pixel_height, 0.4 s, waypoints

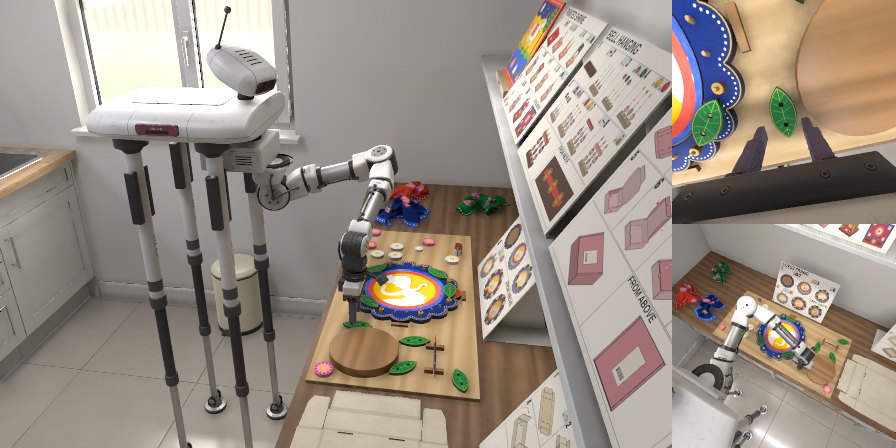R 37 947 1390, 0 100 0, -21 -1 -98, 48. Base. Camera 1005, -1 43 90, 100 2 0

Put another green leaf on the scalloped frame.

R354314051500500500500 B500500500
